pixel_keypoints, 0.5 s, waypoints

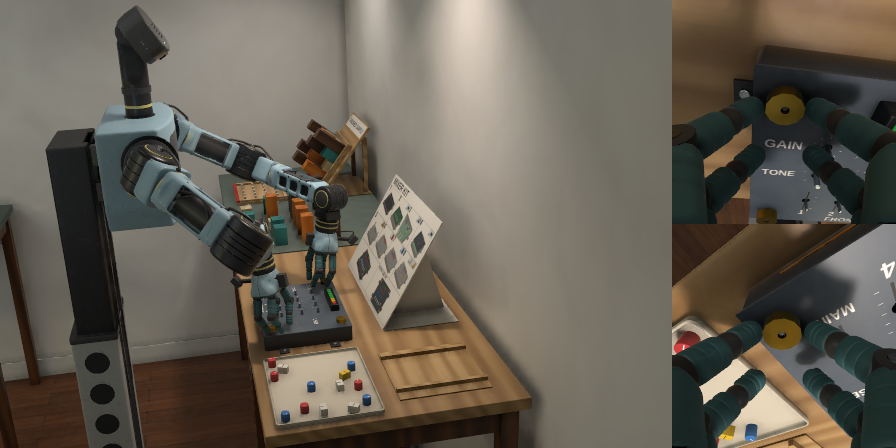R -135 232 1845, 23 94 27, 37 -34 87, 26, tips 19 -21 131, 19 21 131, -19 21 131, -19 -21 131. L -46 143 2082, -15 95 27, 30 31 -90, 25, tips 18 21 131, 19 -21 131, -19 -21 131, -19 21 131. Base. Camera 902, -4 -94 -34

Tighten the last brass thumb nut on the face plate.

R429577499441650507444643497t500509498i500488497m500487497r500512497 L488516501485583503479579494t500495499i500509497m500509498r500492498 B500500500
